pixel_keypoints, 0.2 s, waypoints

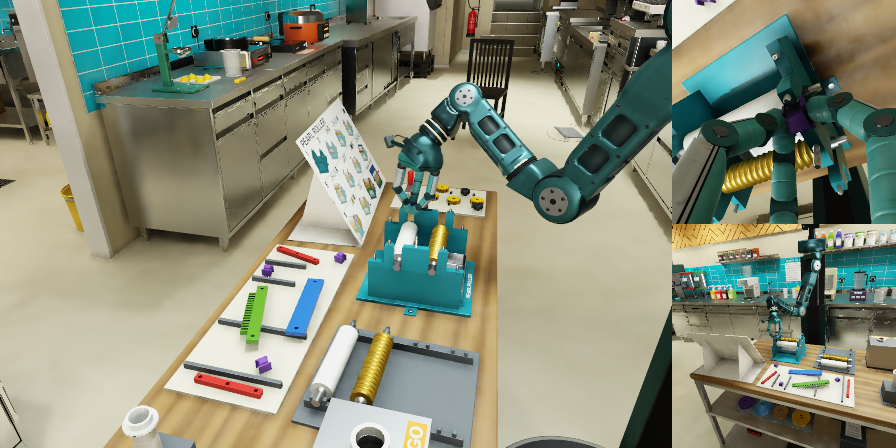R 164 -39 1045, -13 89 44, 96 1 27, 10, tips 0 -5 153, 24 14 152, -6 3 153. Base. Camera 603, -3 -88 -47

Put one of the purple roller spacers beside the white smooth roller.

R585398503568476504578476502t500516490i483490492m521487485 B500500500
